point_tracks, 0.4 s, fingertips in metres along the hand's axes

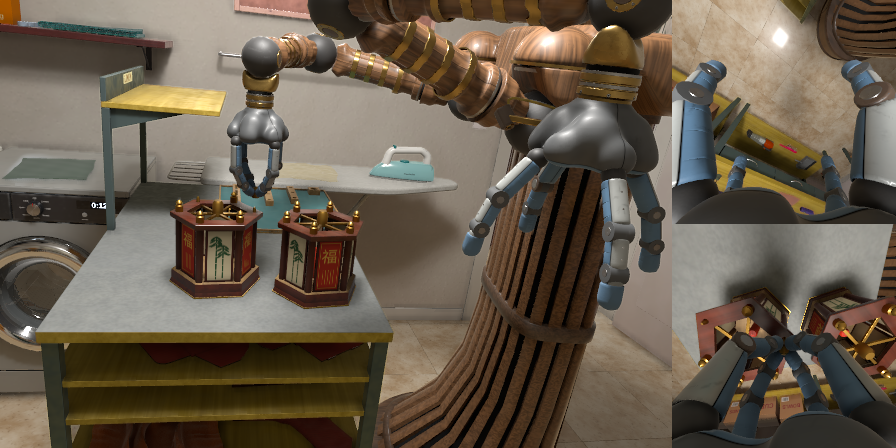R -181 -82 1146, -10 94 33, 71 30 -64, 11, tips 0 -15 179, 15 0 178, 0 15 178, -15 0 178. L 274 33 614, -11 94 33, -2 -33 94, 195, tips 0 110 179, 110 0 179, 0 -110 179, -110 0 179. Base. Camera 544, 10 -94 -33
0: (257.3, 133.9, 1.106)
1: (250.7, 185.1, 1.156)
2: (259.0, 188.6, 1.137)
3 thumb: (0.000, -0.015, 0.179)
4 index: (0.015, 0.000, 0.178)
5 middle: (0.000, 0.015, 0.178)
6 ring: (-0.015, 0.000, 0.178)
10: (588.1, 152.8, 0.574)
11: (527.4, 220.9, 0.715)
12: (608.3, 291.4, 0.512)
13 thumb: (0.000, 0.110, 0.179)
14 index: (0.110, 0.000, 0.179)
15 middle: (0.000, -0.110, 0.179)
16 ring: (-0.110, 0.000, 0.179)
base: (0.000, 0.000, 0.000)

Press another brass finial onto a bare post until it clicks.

0: (256.3, 137.3, 1.098)
1: (250.9, 189.4, 1.144)
2: (256.3, 191.7, 1.131)
3 thumb: (0.000, -0.008, 0.175)
4 index: (0.007, -0.001, 0.174)
5 middle: (0.001, 0.006, 0.173)
6 ring: (-0.008, 0.001, 0.174)
10: (587.8, 152.0, 0.575)
11: (527.1, 220.2, 0.716)
12: (607.8, 290.3, 0.513)
